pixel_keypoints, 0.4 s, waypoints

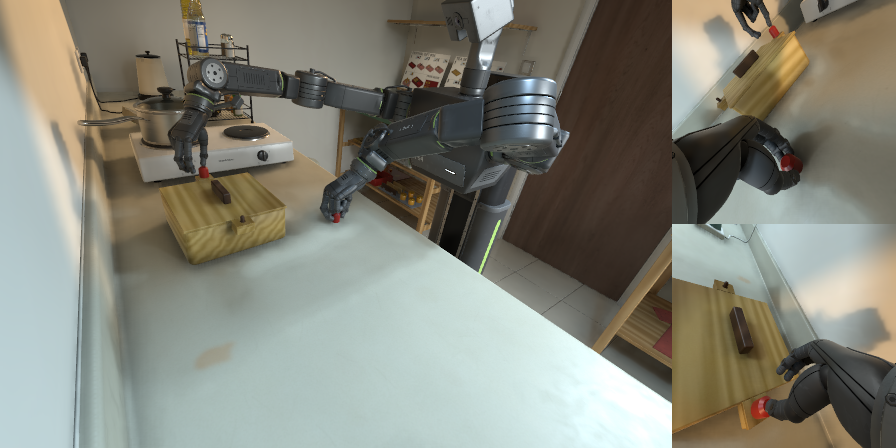R -318 -135 729, -7 86 51, -29 48 -83, 33, tips 12 17 104, 20 62 105, 5 62 106, -9 34 53, -19 33 47. L -1 -23 781, -7 85 52, 93 -13 34, 16, tips 12 -23 104, 20 -52 105, 5 -52 105, -9 -34 55, -18 -33 49. Base. Camera 403, 7 -85 -52

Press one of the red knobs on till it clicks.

R353338507369412511352425503t500500500i500500500m501500500r500500502l500500501 L497378438498453439490455445t501488496i499506498m499505498r500500497l501499497 B500500500
